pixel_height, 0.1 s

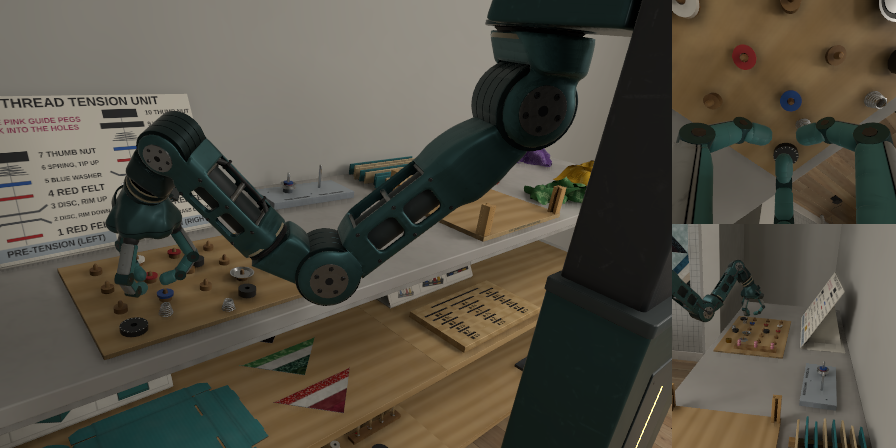R -247 382 638, 0 100 0, 79 0 -61, 29, tips 0 -22 137, 20 11 136, -20 11 136. Base. Camera 431, 3 37 93, 100 -9 0

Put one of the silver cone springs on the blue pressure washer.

R155287048500482500499t500500500i500500500m500500500 B500500500
